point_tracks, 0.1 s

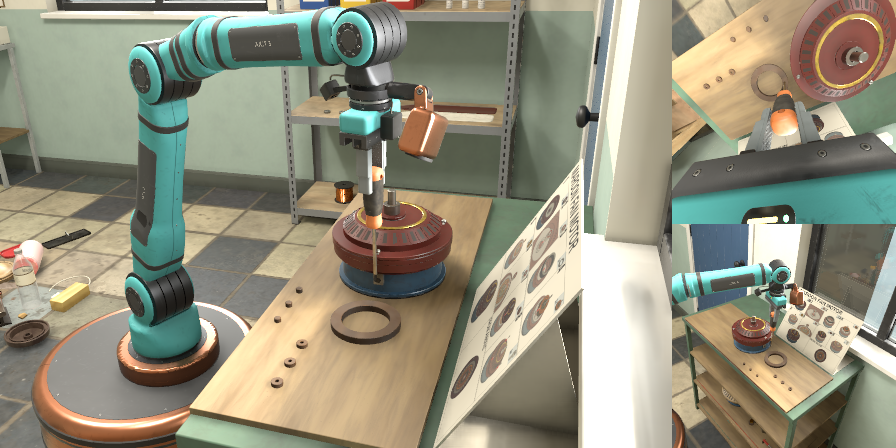R 56 -67 1041, 4 90 43, 52 -38 77, 31. Base. Camera 620, -4 -91 -41
0: (369.7, 105.4, 0.990)
1: (362.8, 186.0, 1.022)
2: (378.3, 175.1, 1.061)
base: (0.000, 0.000, 0.000)

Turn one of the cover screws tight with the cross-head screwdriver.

0: (369.4, 93.4, 0.985)
1: (371.2, 171.7, 1.027)
2: (370.1, 167.1, 1.045)
